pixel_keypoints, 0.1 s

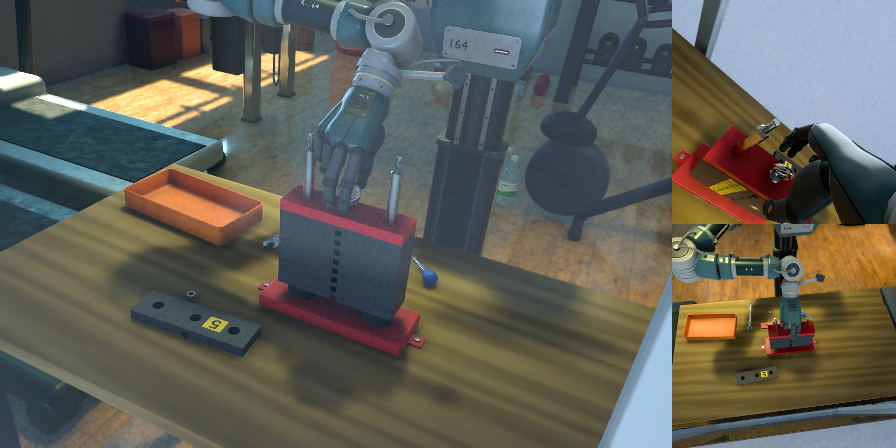R 20 -46 850, -15 84 52, -43 42 -80, 65, tips 15 7 124, 24 87 125, 6 87 125, -10 40 66, -21 39 60. Base. Camera 1395, 7 -87 -49

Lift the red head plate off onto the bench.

R527350513t500499500i500500500m500500500r500500500l500500500 B500500500
